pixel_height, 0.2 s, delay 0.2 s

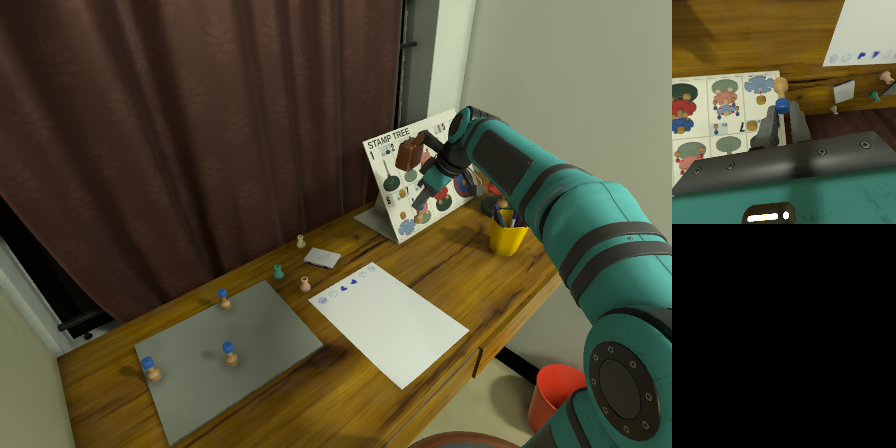R 193 457 762, -36 89 27, -62 -1 -79, 17. Camera 617, -2 56 83, 100 4 0

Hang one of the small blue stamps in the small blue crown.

R445180170501501499483
